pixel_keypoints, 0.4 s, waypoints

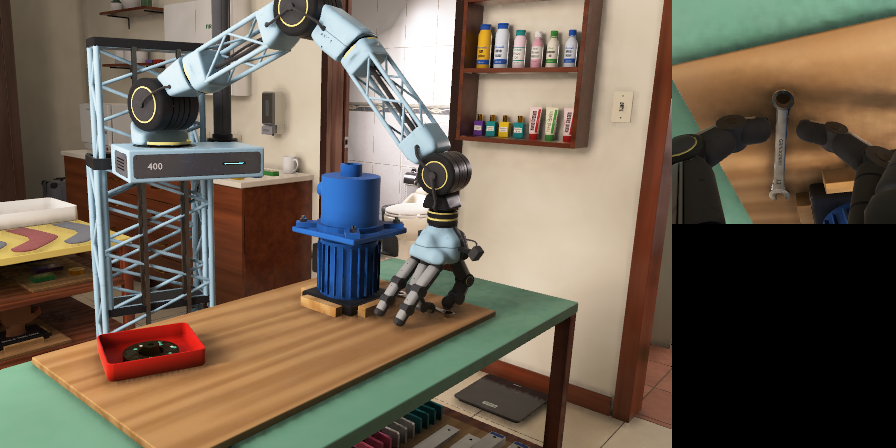R 208 172 1250, -1 98 22, -84 11 -53, 24, tips 0 -24 158, 30 124 157, 0 22 160, -30 124 157. Base. Camera 1240, 2 -98 -21

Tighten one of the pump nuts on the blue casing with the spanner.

R603546502610627503592634500t500500500i500500500m500500500r500500500 B500500500
